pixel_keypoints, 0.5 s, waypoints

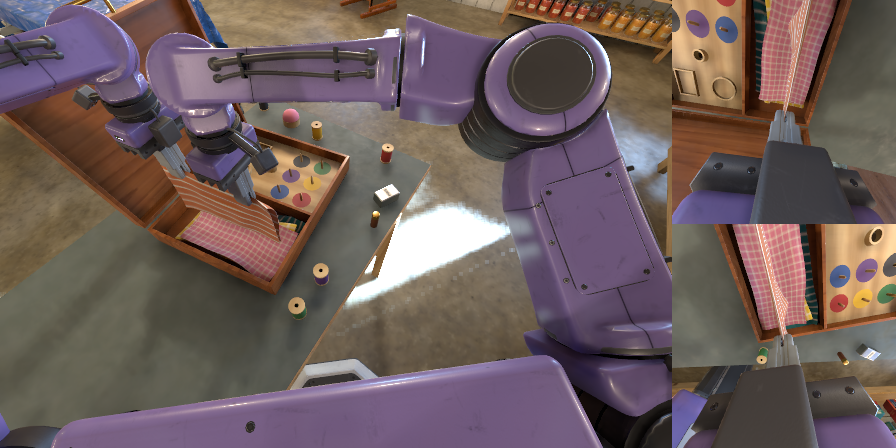R -160 -50 486, 0 54 84, 43 -76 49, 2. L -295 -103 520, 1 55 84, -42 76 -49, 2. Base. Camera 583, 0 -54 -84

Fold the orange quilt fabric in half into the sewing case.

R407348584421437566428421569 L331310576356400560366387564 B500500500
